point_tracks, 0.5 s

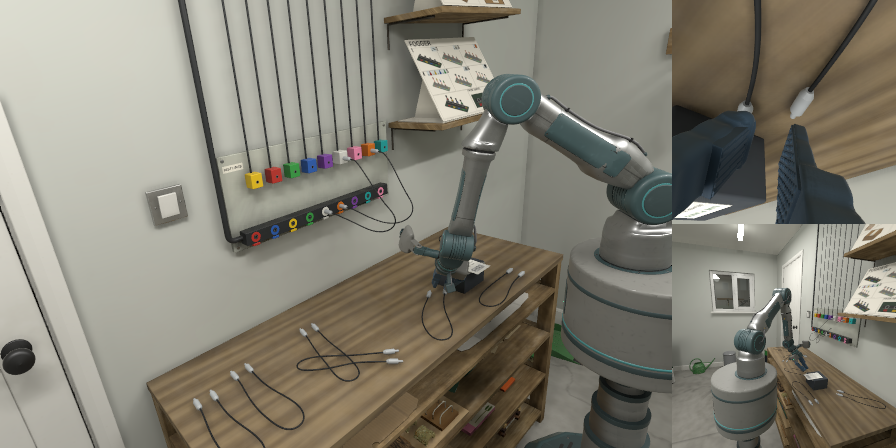R 317 182 1291, 1 51 86, -96 -25 16, 21. Base. Camera 716, -9 -93 -35
0: (444.9, 265.1, 1.188)
1: (443.1, 283.1, 1.288)
2: (430.1, 279.6, 1.294)
base: (0.000, 0.000, 0.000)

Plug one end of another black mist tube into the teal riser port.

0: (429.3, 280.6, 1.219)
1: (433.1, 290.4, 1.325)
2: (420.6, 286.3, 1.336)
